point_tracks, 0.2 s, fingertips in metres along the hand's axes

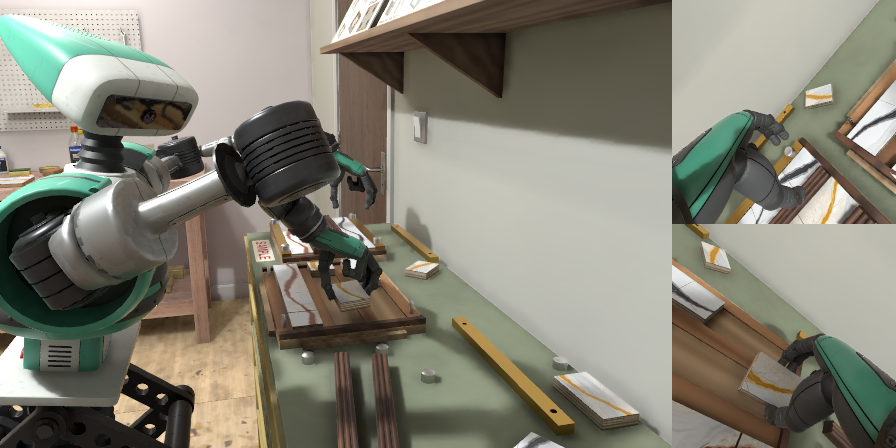R 24 122 1000, 9 96 27, 97 -14 17, 51, tips 15 14 124, 24 79 125, 7 80 125, -10 43 56, -22 42 51. L 40 -51 1363, 1 97 25, -100 -2 9, 65, tips 15 -7 124, 24 -87 125, 7 -87 125, -10 -41 66, -22 -39 60. Base. Camera 463, -2 -97 -25
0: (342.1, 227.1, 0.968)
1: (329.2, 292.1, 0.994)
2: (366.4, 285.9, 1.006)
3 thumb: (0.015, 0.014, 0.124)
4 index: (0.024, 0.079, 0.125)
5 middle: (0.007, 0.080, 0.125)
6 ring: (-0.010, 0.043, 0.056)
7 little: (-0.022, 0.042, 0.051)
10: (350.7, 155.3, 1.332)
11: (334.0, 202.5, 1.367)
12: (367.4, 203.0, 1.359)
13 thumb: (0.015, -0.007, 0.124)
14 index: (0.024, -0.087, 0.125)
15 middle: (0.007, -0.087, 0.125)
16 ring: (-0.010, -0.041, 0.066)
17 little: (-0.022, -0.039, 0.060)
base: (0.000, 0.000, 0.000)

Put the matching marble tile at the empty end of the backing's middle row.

0: (340.0, 227.6, 0.971)
1: (331.1, 291.8, 0.998)
2: (360.3, 286.8, 1.008)
3 thumb: (0.016, 0.023, 0.123)
4 index: (0.023, 0.074, 0.125)
5 middle: (0.007, 0.077, 0.124)
6 ring: (-0.010, 0.043, 0.057)
10: (350.7, 155.3, 1.333)
11: (333.9, 202.5, 1.367)
12: (367.5, 203.0, 1.359)
15 middle: (0.007, -0.086, 0.125)
17 little: (-0.021, -0.039, 0.060)
